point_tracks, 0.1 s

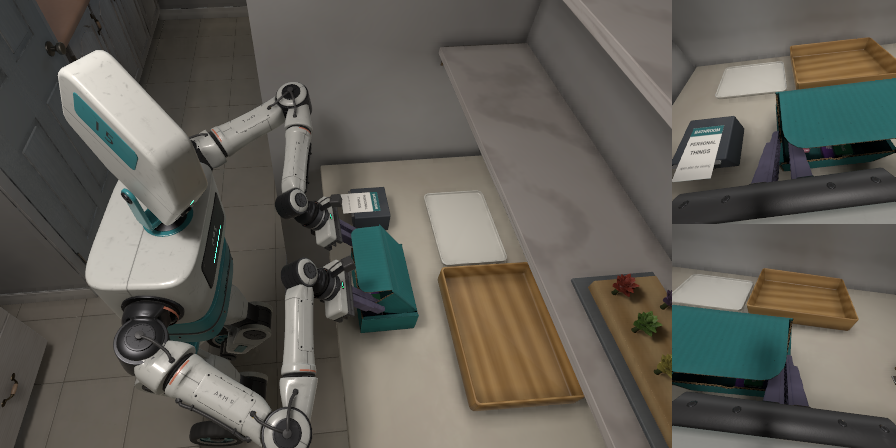R 103 204 1053, 70 38 61, 7 81 -58, 2. L 76 51 1162, 70 38 61, 12 78 -62, 14. Base. Camera 1089, 1 -60 -80
0: (343.5, 292.1, 0.980)
1: (376.4, 301.5, 1.060)
2: (377.5, 309.8, 1.047)
10: (331.9, 225.1, 1.089)
11: (363.9, 246.7, 1.152)
12: (361.9, 236.6, 1.173)
base: (0.000, 0.000, 0.000)

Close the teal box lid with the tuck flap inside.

0: (343.5, 292.0, 0.981)
1: (376.4, 301.9, 1.060)
2: (377.5, 309.4, 1.048)
10: (321.0, 218.5, 1.071)
11: (353.6, 242.5, 1.131)
12: (352.4, 232.5, 1.153)
